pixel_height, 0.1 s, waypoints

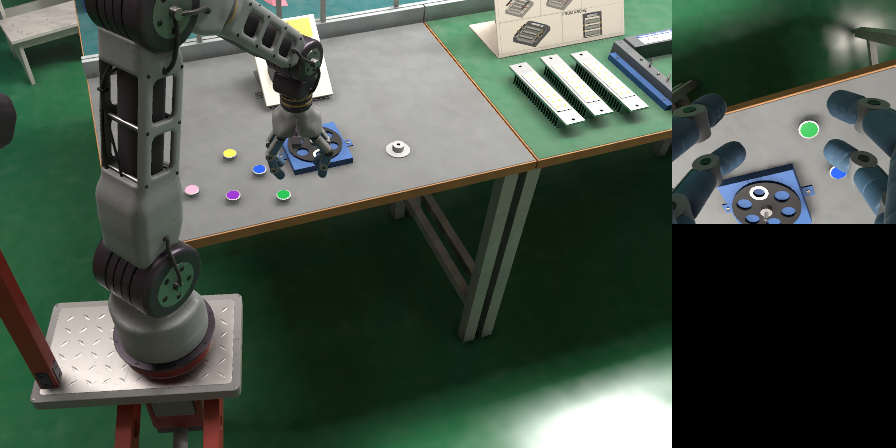R -61 906 1036, 1 100 0, -100 1 -6, 64, tips 18 -44 147, 18 36 147, -18 36 147, -18 -36 147. Base. Camera 1084, 1 72 70, 100 -1 0

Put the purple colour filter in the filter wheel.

R271161144501498501484t500512500i500495500m500495500r500505500 B500500500
